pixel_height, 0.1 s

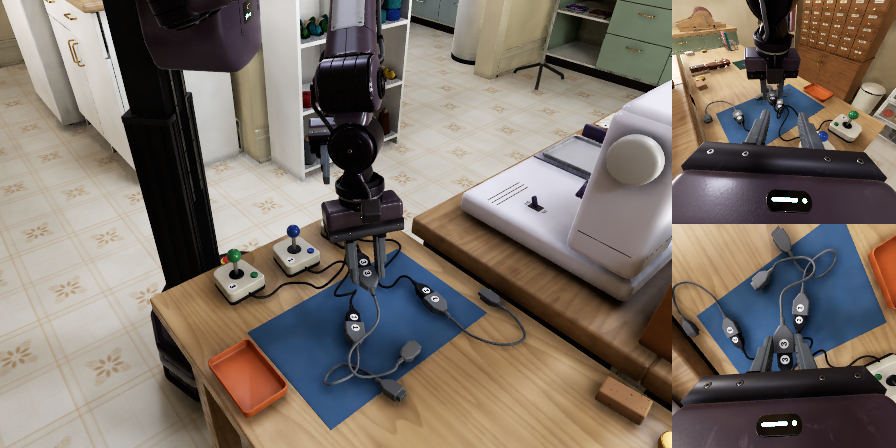R 53 516 563, 11 98 -18, -97 7 -22, 29. L 13 442 728, 3 32 -95, -100 8 0, 40. Camera 604, 1 60 80, 100 -1 0

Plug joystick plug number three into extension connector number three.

R380286072490486499471 L340174162500500500500
